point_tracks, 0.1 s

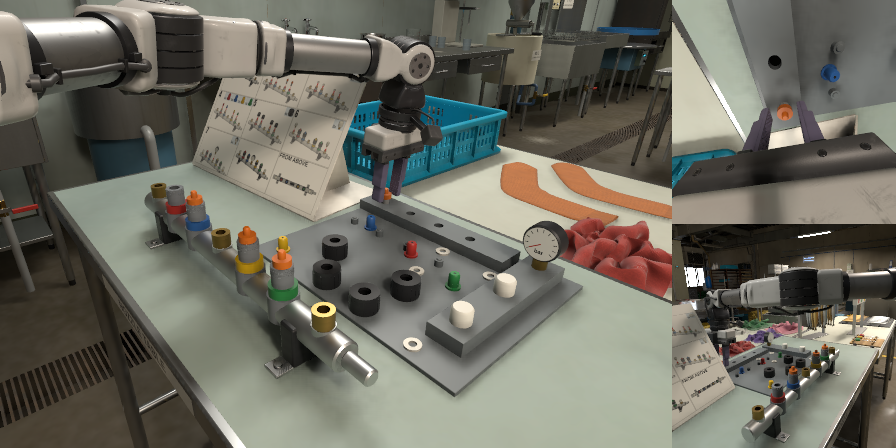R 91 -59 802, -9 86 50, -73 28 -62, 35. Base. Camera 351, 1 -89 -45
0: (396.4, 125.0, 0.743)
1: (395.7, 186.6, 0.819)
2: (375.6, 193.9, 0.785)
base: (0.000, 0.000, 0.000)

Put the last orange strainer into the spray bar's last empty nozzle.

0: (396.3, 124.8, 0.743)
1: (392.1, 187.7, 0.813)
2: (379.4, 192.4, 0.791)
